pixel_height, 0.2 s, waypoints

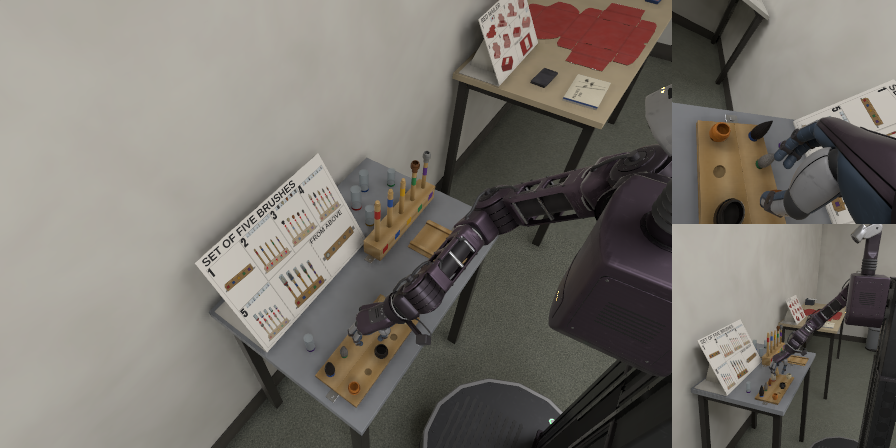R 14 951 444, -5 100 6, -100 -5 -8, 33, tips 13 16 105, 20 62 105, 6 62 105, -8 34 55, -17 33 50. Base. Camera 1058, -5 77 63, 100 7 0

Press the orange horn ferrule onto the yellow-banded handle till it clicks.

R360362087500497500499t500499500i500500500m500500500r500500500l500500500 B500500500
